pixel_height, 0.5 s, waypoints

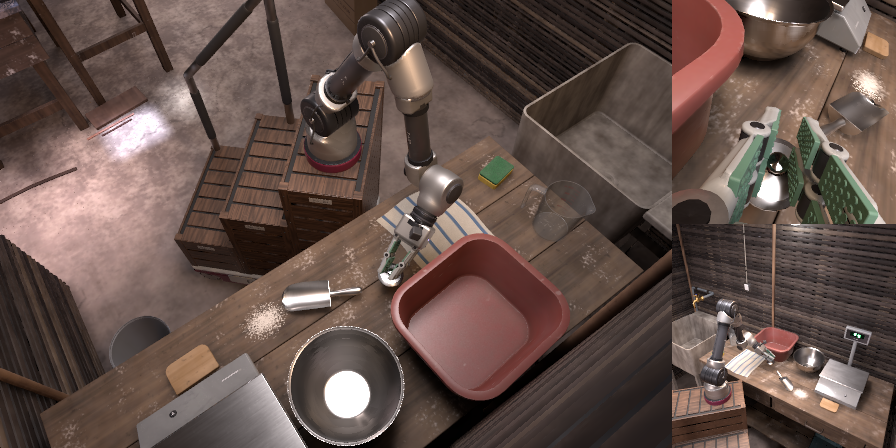R 85 1121 528, -52 60 -61, -77 -1 64, 19. Camera 1233, -4 86 51, 100 5 0

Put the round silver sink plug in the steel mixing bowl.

R367283206500493500481
